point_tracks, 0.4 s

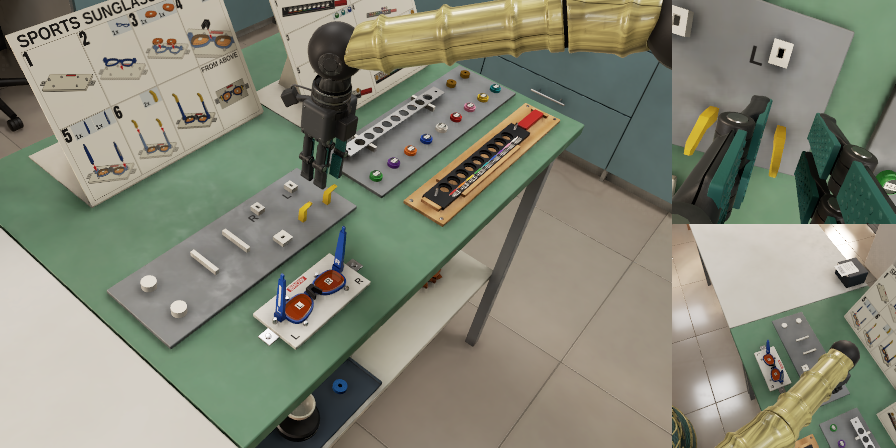R -24 -97 1148, -11 71 70, 64 -49 59, 30. Camera 802, 10 -71 -70
0: (328.0, 111.1, 1.065)
1: (311.7, 174.0, 1.134)
2: (330.3, 161.5, 1.163)

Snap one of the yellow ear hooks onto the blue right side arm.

0: (326.5, 129.1, 1.091)
1: (310.5, 189.5, 1.160)
2: (329.1, 177.1, 1.189)
